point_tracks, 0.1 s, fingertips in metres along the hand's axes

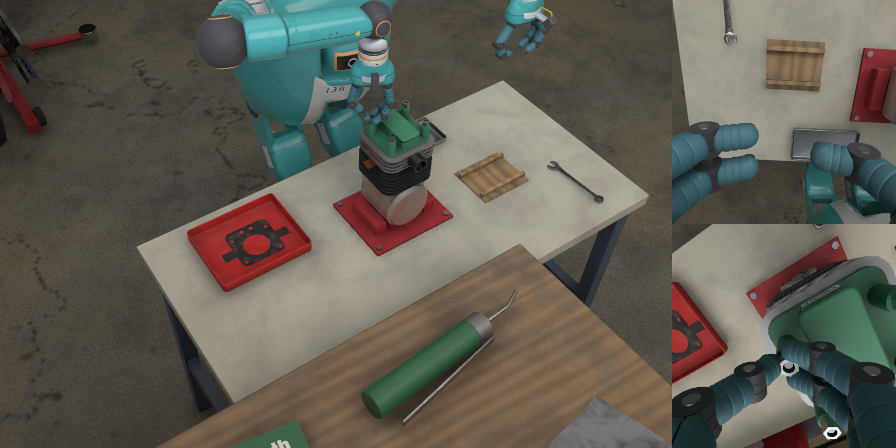R 74 -231 1639, 1 67 74, 99 -8 6, 0, tips 0 -10 146, 12 6 146, -12 9 147. L 395 -374 1692, 1 67 74, -84 41 -36, 32, tips 0 25 129, 12 -24 130, -12 -24 130. Base. Camera 1374, -1 -66 -75
0: (371.5, 68.1, 1.549)
1: (365.3, 114.6, 1.638)
2: (374.7, 113.9, 1.639)
3 thumb: (0.000, -0.010, 0.146)
4 index: (0.012, 0.006, 0.146)
5 middle: (-0.012, 0.009, 0.147)
10: (524.5, 4.6, 1.603)
11: (506.0, 56.7, 1.683)
12: (523.9, 48.7, 1.702)
13 thumb: (0.000, 0.025, 0.129)
14 index: (0.012, -0.024, 0.130)
15 middle: (-0.012, -0.024, 0.130)
base: (0.000, 0.000, 0.000)

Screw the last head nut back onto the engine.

0: (372.4, 67.6, 1.549)
1: (366.3, 112.6, 1.641)
2: (375.0, 115.0, 1.636)
3 thumb: (0.000, 0.004, 0.139)
4 index: (0.012, 0.000, 0.143)
5 middle: (-0.012, -0.002, 0.142)
10: (524.7, 4.7, 1.603)
11: (506.3, 56.8, 1.683)
12: (524.0, 48.9, 1.702)
13 thumb: (0.000, 0.026, 0.130)
